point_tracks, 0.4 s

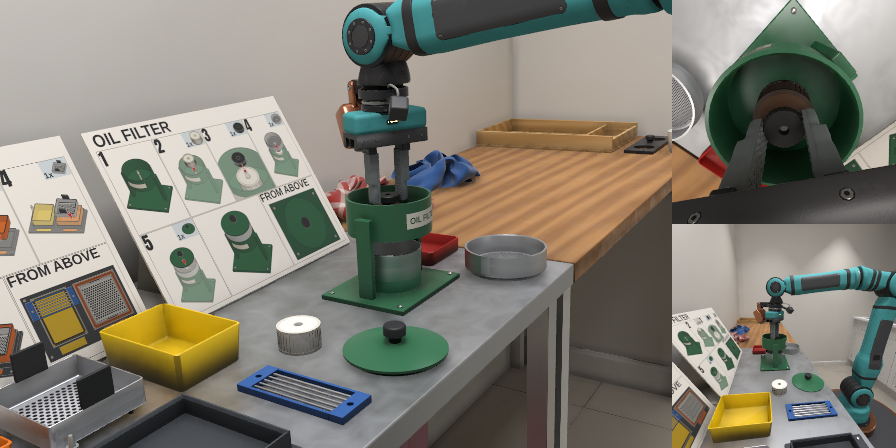R 75 -44 1074, 6 96 27, -92 16 -36, 32. Camera 401, -6 -96 -27
0: (383.3, 109.2, 1.041)
1: (403.0, 189.6, 1.084)
2: (370.9, 195.0, 1.065)

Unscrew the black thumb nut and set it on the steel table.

0: (383.3, 109.2, 1.042)
1: (387.6, 190.7, 1.084)
2: (386.5, 194.0, 1.065)
